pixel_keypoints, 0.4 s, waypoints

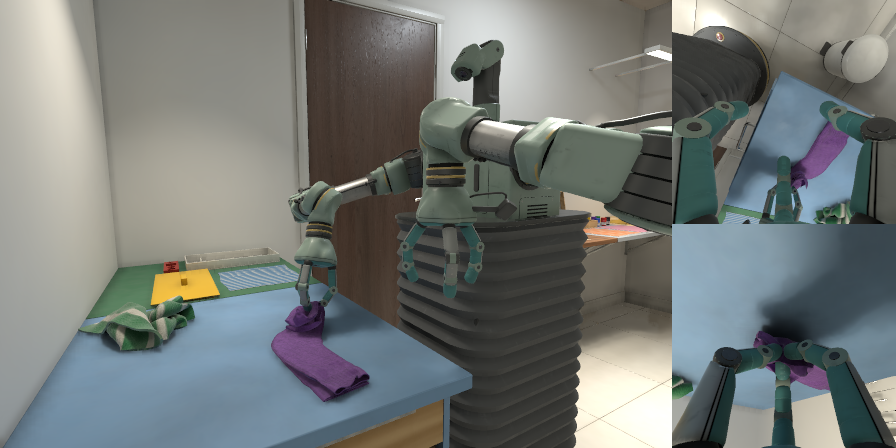R -55 179 738, -10 97 -21, 64 -10 -76, 4, tips 0 -11 143, 9 3 142, -9 4 142. L 176 89 555, 2 99 11, -15 11 -98, 90, tips 0 53 146, 46 -26 146, -46 -27 146. Base. Camera 1104, -2 -99 -11

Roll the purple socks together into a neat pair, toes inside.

R470522421466609431472610441t500513493i482491489m518491489 L607470499613596494601567503i501499500m500500500 B500500500
